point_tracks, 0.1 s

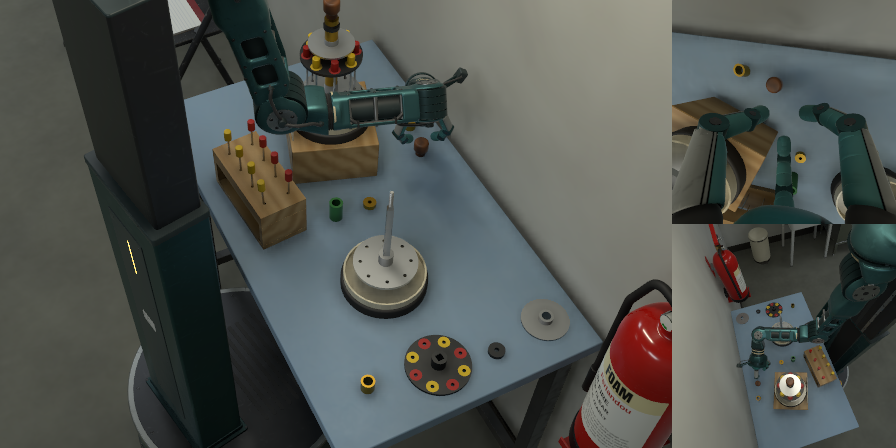R 172 -191 1895, 6 39 92, 7 92 -39, 42, tips 0 -29 152, 25 15 152, -25 15 153. Base. Camera 1503, 1 -62 -79
0: (421.6, 98.2, 1.784)
1: (418.6, 115.2, 1.907)
2: (421.8, 141.9, 1.883)
3: (0.000, -0.029, 0.152)
4: (0.025, 0.015, 0.152)
5: (-0.025, 0.015, 0.153)
base: (0.000, 0.000, 0.000)

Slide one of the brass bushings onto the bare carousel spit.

0: (414.1, 82.1, 1.836)
1: (411.2, 100.6, 1.958)
2: (419.3, 125.4, 1.933)
4: (0.026, 0.015, 0.153)
5: (-0.025, 0.014, 0.153)
